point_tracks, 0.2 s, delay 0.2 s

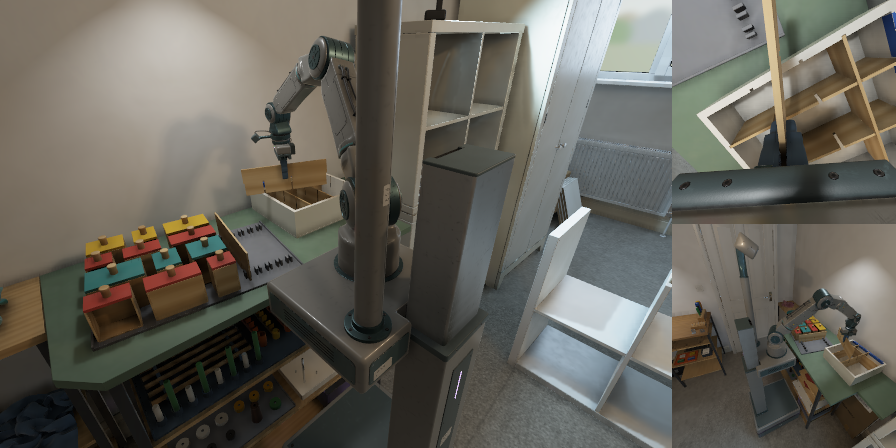R -189 -181 1239, 3 88 48, -28 -45 85, 5. Base. Camera 617, -2 -88 -48
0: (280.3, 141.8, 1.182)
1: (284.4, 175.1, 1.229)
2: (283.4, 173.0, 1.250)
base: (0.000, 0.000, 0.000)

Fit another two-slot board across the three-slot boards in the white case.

0: (291.0, 134.0, 1.244)
1: (295.4, 165.6, 1.295)
2: (292.6, 164.4, 1.309)
